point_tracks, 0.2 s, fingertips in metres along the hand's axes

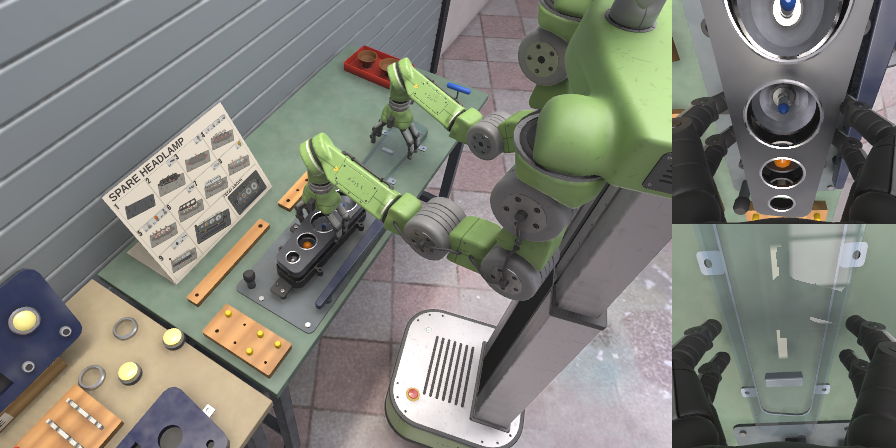R 183 -251 1533, 0 62 79, 83 44 -35, 115, tips 18 -65 147, 18 65 147, -18 65 147, -18 -65 147. L -35 0 1274, 0 61 79, 83 44 -34, 91, tips 19 54 147, 18 -54 147, -18 -51 146, -18 52 146. Base. Camera 1094, 0 -61 -79
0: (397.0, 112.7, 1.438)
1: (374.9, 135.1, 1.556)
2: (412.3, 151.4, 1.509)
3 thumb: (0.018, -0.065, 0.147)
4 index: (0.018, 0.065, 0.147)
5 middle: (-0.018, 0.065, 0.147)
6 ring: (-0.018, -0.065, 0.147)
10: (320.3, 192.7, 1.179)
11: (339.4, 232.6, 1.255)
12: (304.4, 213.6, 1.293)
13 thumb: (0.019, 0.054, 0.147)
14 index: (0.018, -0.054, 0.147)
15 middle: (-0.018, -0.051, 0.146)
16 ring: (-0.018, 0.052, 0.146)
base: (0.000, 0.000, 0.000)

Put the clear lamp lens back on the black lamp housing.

0: (396.8, 115.7, 1.447)
1: (374.7, 137.6, 1.564)
2: (411.9, 154.0, 1.518)
10: (320.6, 195.3, 1.186)
11: (337.1, 233.5, 1.265)
12: (306.9, 217.1, 1.298)
13 thumb: (0.018, 0.022, 0.144)
14 index: (0.016, -0.006, 0.139)
15 middle: (-0.020, -0.007, 0.138)
16 ring: (-0.020, 0.008, 0.138)
